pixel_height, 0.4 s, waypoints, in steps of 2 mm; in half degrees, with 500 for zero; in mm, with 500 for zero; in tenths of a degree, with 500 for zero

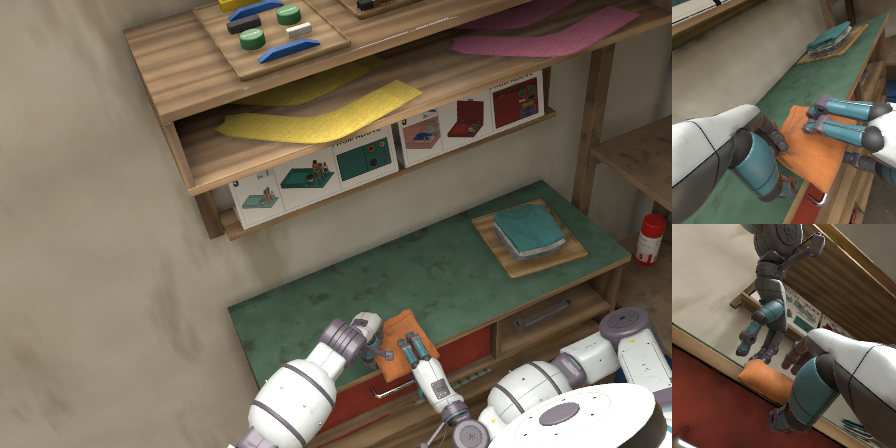R 3 1338 978, -33 40 85, -17 -92 37, 75, tips 22 10 153, 30 106 155, 5 106 154. L -86 1311 991, 3 99 10, -21 10 -97, 46, tips 21 -25 153, 30 -91 155, 6 -92 154. Base. Camera 2185, -9 66 75, 99 14 0

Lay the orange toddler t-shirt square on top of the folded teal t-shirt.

R408356424500500500501t500501500i500500500m500500500 L372350437500500500499t500500500m500501500 B500500500
